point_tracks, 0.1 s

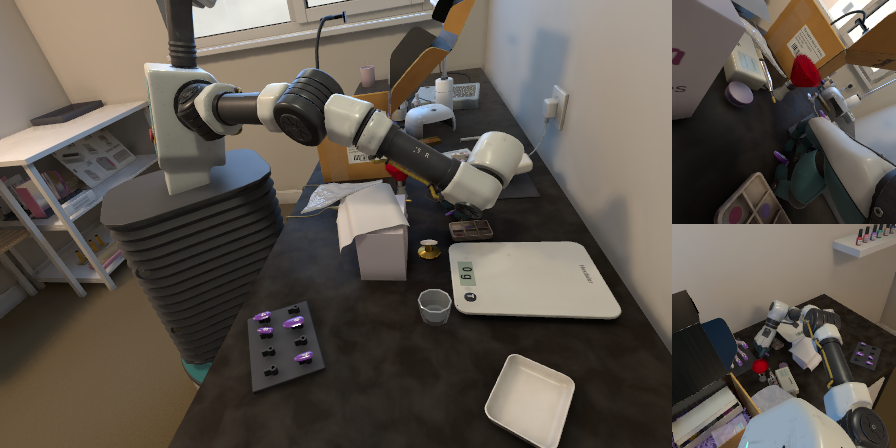R 259 -22 776, 28 69 66, -34 -58 74, 11, tips 18 30 106, 18 67 108, 7 44 68, -10 41 60, -22 40 55. Base. Camera 1195, -16 -82 -55
0: (450.1, 169.5, 0.696)
1: (457.8, 216.9, 0.765)
2: (449.6, 209.1, 0.787)
3: (0.018, 0.030, 0.106)
4: (0.018, 0.067, 0.108)
5: (0.007, 0.044, 0.068)
6: (-0.010, 0.041, 0.060)
7: (-0.022, 0.040, 0.055)
base: (0.000, 0.000, 0.000)

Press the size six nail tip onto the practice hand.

0: (449.9, 169.5, 0.696)
1: (457.8, 217.1, 0.764)
2: (449.4, 209.2, 0.788)
3: (0.018, 0.029, 0.106)
4: (0.017, 0.066, 0.108)
5: (0.007, 0.044, 0.073)
6: (-0.010, 0.041, 0.064)
7: (-0.022, 0.040, 0.058)
